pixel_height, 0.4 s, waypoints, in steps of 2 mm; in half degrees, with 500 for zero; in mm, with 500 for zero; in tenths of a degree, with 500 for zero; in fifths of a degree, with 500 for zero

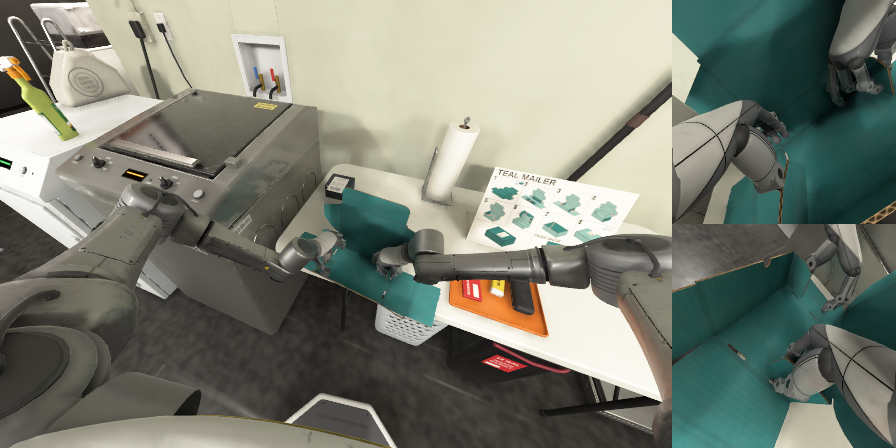R 191 702 428, 20 98 7, -90 16 41, 0, tips 17 42 134, 23 57 131, 4 52 125, -11 113 132. L -5 670 491, 15 96 22, -53 27 -80, 59, tips 12 -14 134, 25 -89 136, 6 -89 136, -11 -89 131. Base. Head 11 46. Camera 1466, 0 72 69, 100 0 0

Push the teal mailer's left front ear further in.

R388273380500500500500t506528488i500491496m502495497r500500500 L334253398501500500499t501499500i500501500m500500500r500500500 B500500500
